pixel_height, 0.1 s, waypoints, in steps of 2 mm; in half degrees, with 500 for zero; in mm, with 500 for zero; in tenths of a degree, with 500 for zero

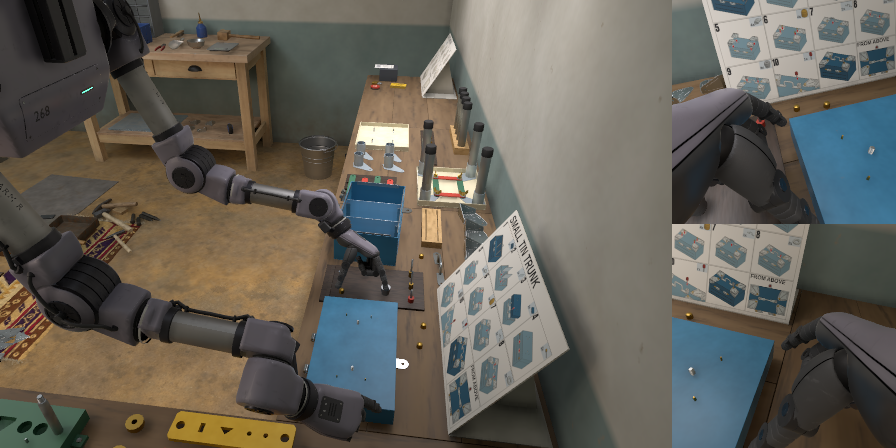R 20 748 522, 10 89 45, 98 0 -22, 71, tips 15 -12 123, 26 105 124, 5 44 74, -11 40 66, -27 38 60. L 68 749 870, -2 88 -47, -100 0 5, 71, tips 15 12 123, 26 -104 124, 5 -44 75, -11 -40 66, -27 -37 60. Base. Camera 1623, 0 55 84, 100 0 0

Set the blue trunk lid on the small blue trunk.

R346410431500500500499t500500500i500500500m500500500r500500499l500500500 L361288430500500500501t500500500i500499500m500500500r500500500l500500500 B500500500
